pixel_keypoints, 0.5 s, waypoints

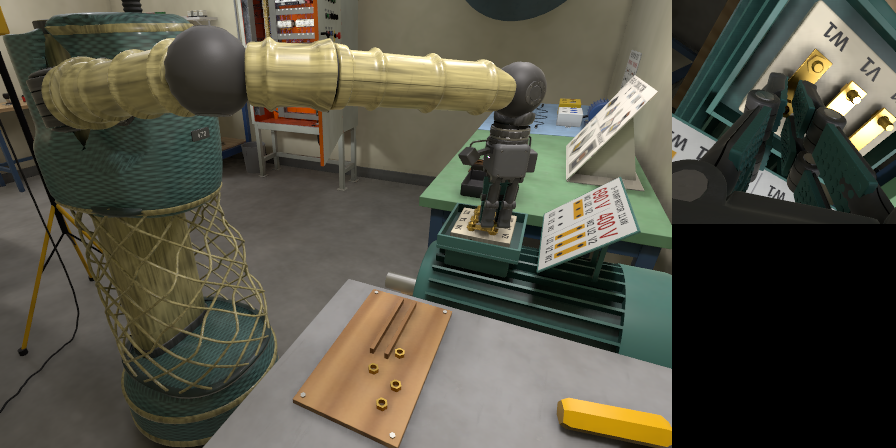R 304 -14 735, 2 90 44, 12 -44 89, 8. Base. Camera 420, -3 -90 -44

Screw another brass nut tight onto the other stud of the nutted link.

R667401502657494507657488497
